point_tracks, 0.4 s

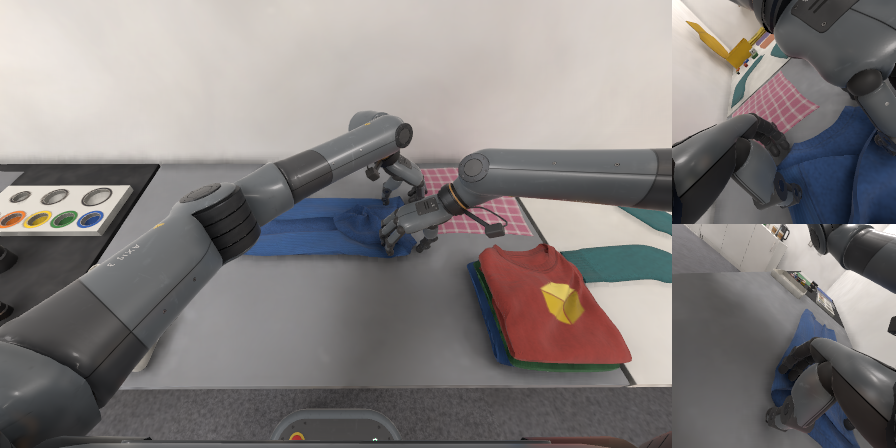R 155 52 605, -5 64 76, -100 -3 -5, 51, tips 16 13 124, 27 80 125, 6 81 125, -16 81 121. L 166 -59 699, -4 61 79, -100 -2 -3, 51, tips 16 -13 123, 27 -80 124, 6 -81 125, -16 -81 121. Base. Head 0 50. Camera 1294, 0 -64 -76
0: (420.1, 209.8, 0.513)
1: (419.9, 246.7, 0.607)
2: (388.6, 245.9, 0.603)
3: (0.016, 0.013, 0.124)
4: (0.027, 0.080, 0.125)
5: (0.006, 0.081, 0.125)
6: (-0.016, 0.081, 0.121)
10: (411.2, 164.1, 0.604)
11: (385.3, 200.0, 0.698)
12: (412.5, 200.7, 0.700)
13: (0.016, -0.013, 0.123)
14: (0.027, -0.080, 0.124)
15: (0.006, -0.081, 0.125)
16: (-0.016, -0.081, 0.121)
base: (0.000, 0.000, 0.000)
head: (0.001, 0.873)

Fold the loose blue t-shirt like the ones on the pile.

0: (419.6, 211.0, 0.517)
1: (416.7, 247.7, 0.610)
2: (390.7, 247.0, 0.607)
3: (0.017, 0.024, 0.122)
4: (0.026, 0.074, 0.124)
5: (0.006, 0.077, 0.124)
6: (-0.015, 0.075, 0.121)
10: (410.3, 165.4, 0.609)
11: (386.5, 201.0, 0.702)
12: (408.9, 201.8, 0.705)
13: (0.018, -0.025, 0.122)
14: (0.026, -0.074, 0.124)
15: (0.006, -0.078, 0.125)
16: (-0.015, -0.075, 0.121)
head: (0.001, 0.871)
